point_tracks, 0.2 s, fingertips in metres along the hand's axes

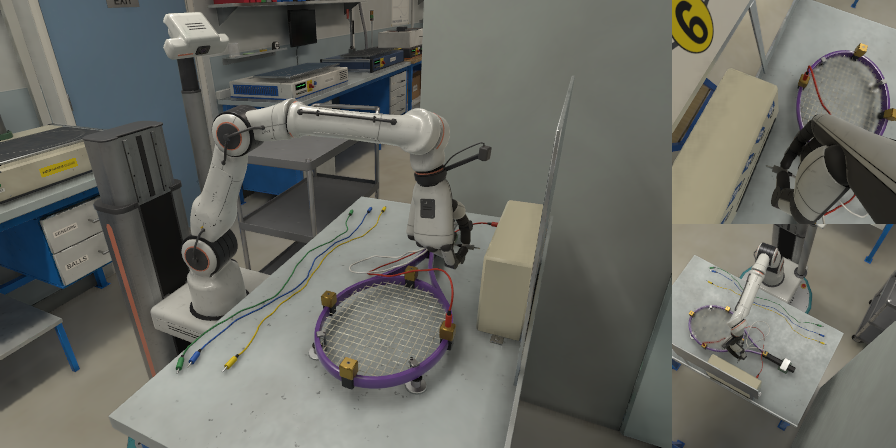R 291 55 1000, 59 44 68, -35 90 -28, 0, tips 24 52 155, 26 77 157, 9 64 89, -14 61 79, -31 60 72. Base. Camera 619, -5 -90 -44
0: (441.6, 224.0, 0.918)
1: (465.1, 243.1, 1.003)
2: (462.8, 251.2, 0.997)
3 thumb: (0.024, 0.052, 0.155)
4 index: (0.026, 0.077, 0.157)
5 middle: (0.009, 0.064, 0.089)
6 ring: (-0.014, 0.061, 0.079)
7 little: (-0.031, 0.060, 0.072)
base: (0.000, 0.000, 0.000)

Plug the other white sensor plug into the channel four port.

0: (445.9, 224.9, 0.914)
1: (469.5, 244.0, 0.998)
2: (467.2, 252.1, 0.992)
3 thumb: (0.025, 0.058, 0.152)
4 index: (0.027, 0.071, 0.153)
7 little: (-0.030, 0.059, 0.072)
